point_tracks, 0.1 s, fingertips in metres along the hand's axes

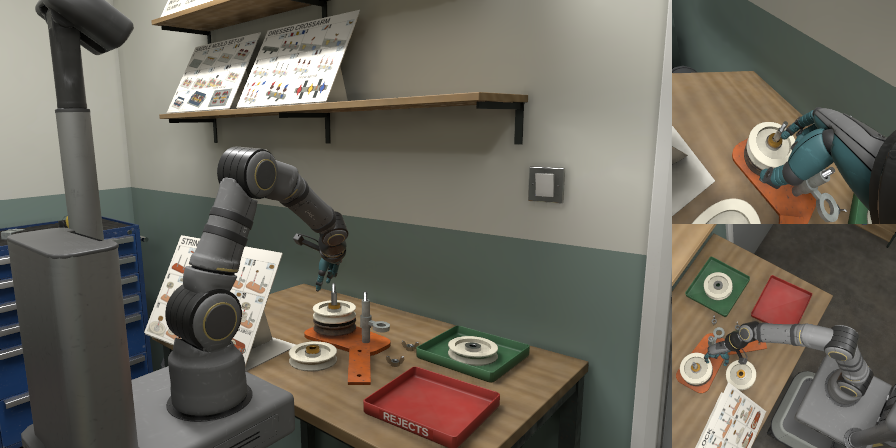R -31 154 1364, -29 90 33, 40 -20 90, 33, tips 12 8 105, 13 71 105, 5 36 62. Base. Camera 574, -2 -98 -18
0: (336.2, 241.1, 1.325)
1: (318.6, 285.3, 1.340)
2: (327.2, 279.2, 1.387)
3 thumb: (0.012, 0.008, 0.105)
4 index: (0.013, 0.071, 0.105)
5 middle: (0.005, 0.036, 0.062)
base: (0.000, 0.000, 0.000)

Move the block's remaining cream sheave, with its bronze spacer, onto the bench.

0: (342.9, 231.4, 1.375)
1: (325.8, 274.0, 1.391)
2: (334.0, 268.5, 1.438)
